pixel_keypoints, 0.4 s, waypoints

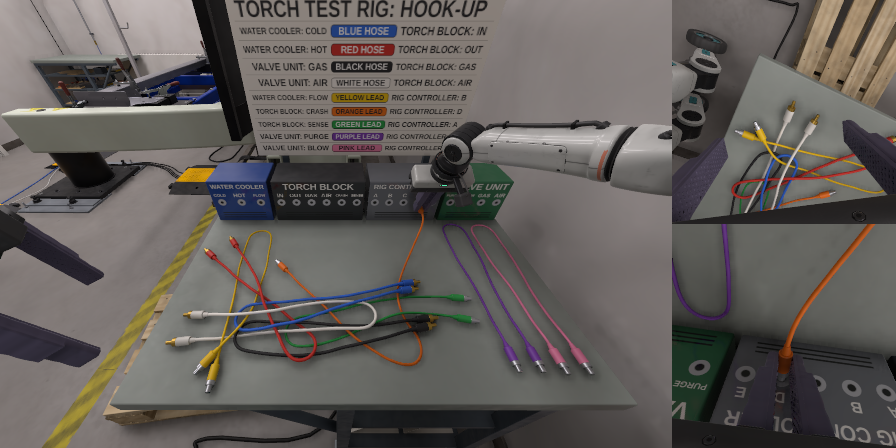R 240 -50 692, 1 38 93, -100 0 1, 13. L -339 116 332, 17 67 73, -56 -54 63, 128. Base. Head -2 41. Camera 492, 0 -76 -65

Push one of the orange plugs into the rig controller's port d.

R598435513586469512578469511 L145552500 B500500500
